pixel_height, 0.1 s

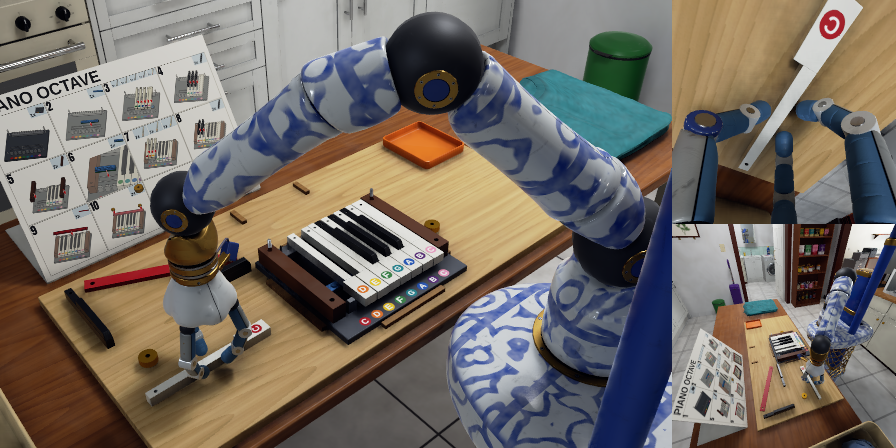R -183 720 683, 0 100 0, 66 0 -75, 28, tips 0 -22 146, 19 11 147, -19 11 147. Base. Camera 765, -1 59 81, 100 2 0

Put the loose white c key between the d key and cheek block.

R209359038500500500501i499500500m500500500 B500500500
